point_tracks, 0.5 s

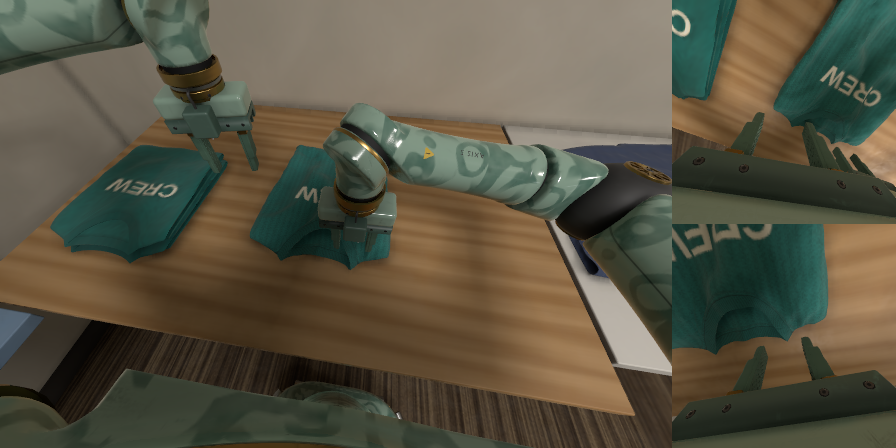R 31 35 428, 0 58 82, 99 10 -7, 48. L -175 -105 397, 1 58 81, 100 -7 3, 54. Base. Head 9 54. Camera 447, 0 -58 -81
0: (356.9, 199.3, 0.330)
1: (333.7, 239.7, 0.431)
2: (370.2, 243.7, 0.426)
10: (199.5, 88.9, 0.299)
11: (255.3, 160.9, 0.398)
12: (211.7, 163.4, 0.396)
base: (0.000, 0.000, 0.000)
head: (0.150, 0.948)

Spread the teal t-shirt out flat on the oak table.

0: (355.5, 202.9, 0.332)
1: (332.5, 242.4, 0.433)
2: (368.7, 247.3, 0.427)
10: (198.1, 90.5, 0.297)
11: (254.1, 163.2, 0.395)
12: (210.5, 165.0, 0.394)
